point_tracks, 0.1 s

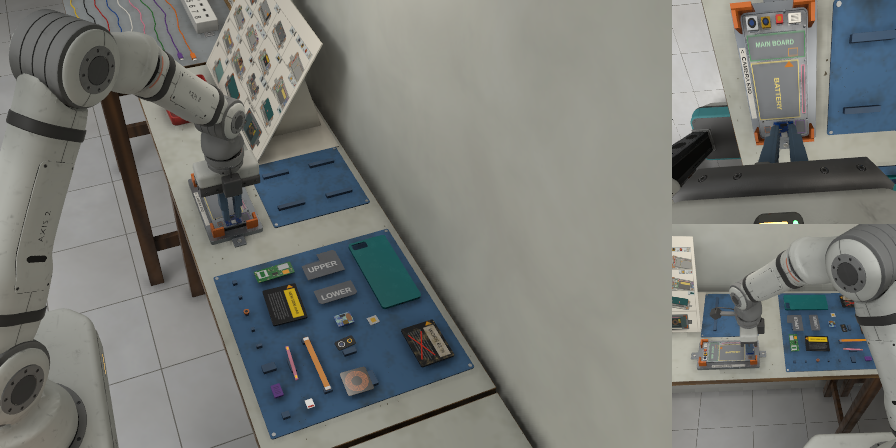R -199 -24 1317, -2 71 71, 92 -26 28, 12. Camera 965, 2 -70 -71
0: (224.4, 162.1, 1.232)
1: (222.3, 212.6, 1.313)
2: (238.6, 208.4, 1.322)

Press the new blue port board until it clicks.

0: (224.7, 163.8, 1.235)
1: (222.6, 214.2, 1.316)
2: (238.8, 210.0, 1.325)
